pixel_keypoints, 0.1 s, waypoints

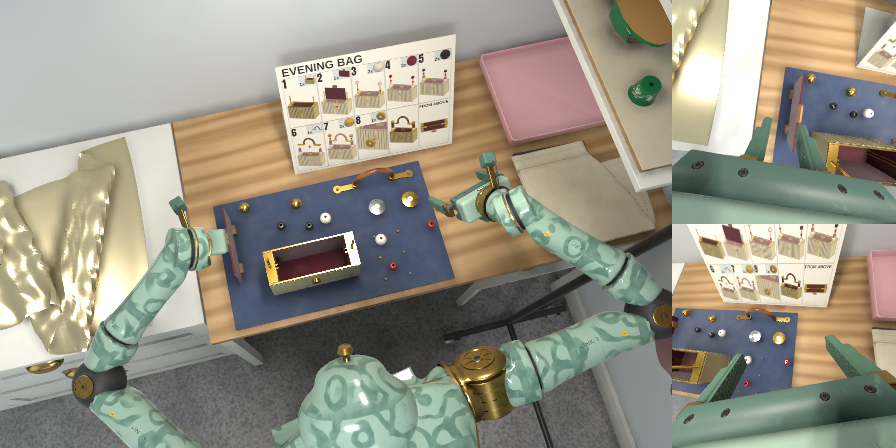R 257 -75 1224, -31 -25 92, 86 -48 16, 110. L -275 38 1233, -5 -3 100, 99 -15 4, 34. Base. Camera 1386, 0 -31 -95

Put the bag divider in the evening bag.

R651464500594468500645424500 L375508521395505519371512518 B500500500
